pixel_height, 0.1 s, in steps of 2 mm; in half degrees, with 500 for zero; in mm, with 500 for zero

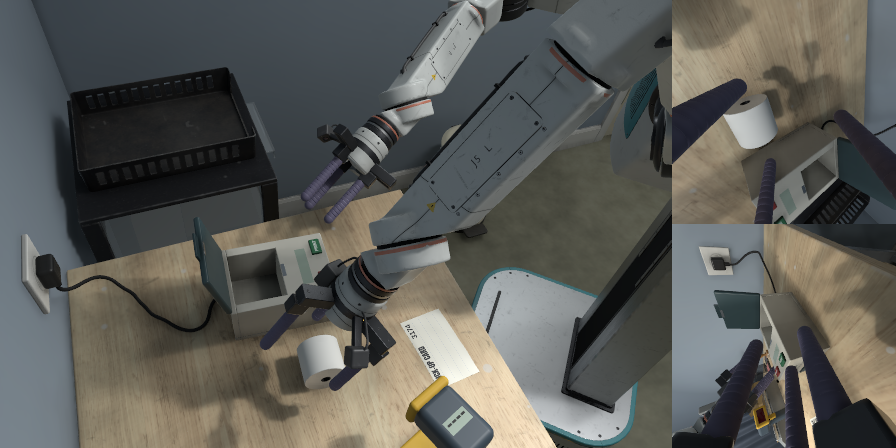R -2 707 643, -64 42 -65, -29 64 71, 49. L -7 720 381, -48 87 -12, -84 -50 -21, 116. Camera 1694, 4 76 65, 100 -5 0

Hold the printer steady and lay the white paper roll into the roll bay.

R315205493 L306351478500499500500
